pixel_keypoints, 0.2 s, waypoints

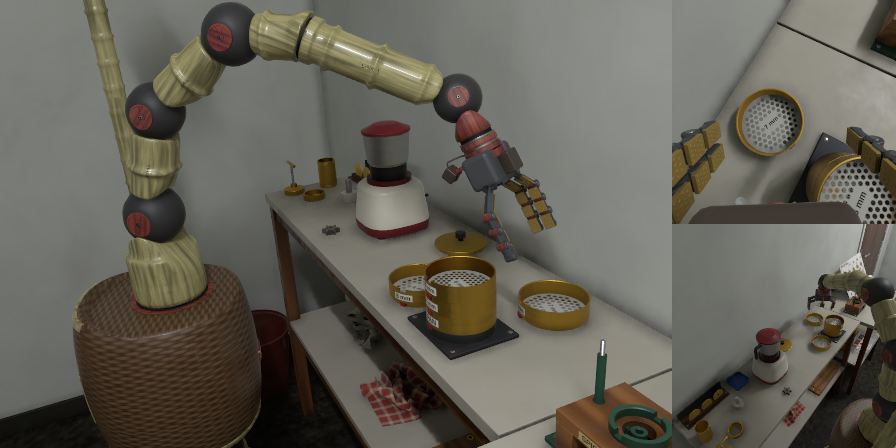R 331 35 1003, 46 89 4, -61 35 -71, 132. Base. Camera 574, -10 -93 -36

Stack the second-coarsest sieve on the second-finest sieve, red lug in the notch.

R670468521714532525690585521 B500500500
